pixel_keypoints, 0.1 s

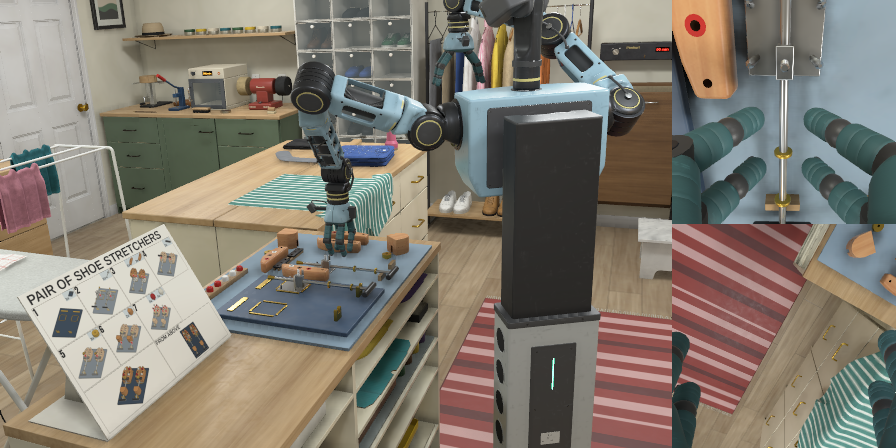R 357 -421 1979, 5 95 31, -99 8 -7, 112, tips 19 -66 131, 19 66 131, -19 66 131, -19 -66 131. L 12 68 1865, 5 95 31, 39 -30 87, 23, tips 19 20 131, 19 -20 131, -19 -20 131, -19 20 131. Base. Camera 1605, -5 -95 -31

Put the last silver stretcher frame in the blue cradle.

R621220500642281500598286500 L501476501506534499501541503i500500500m500500500r500499500 B500500500
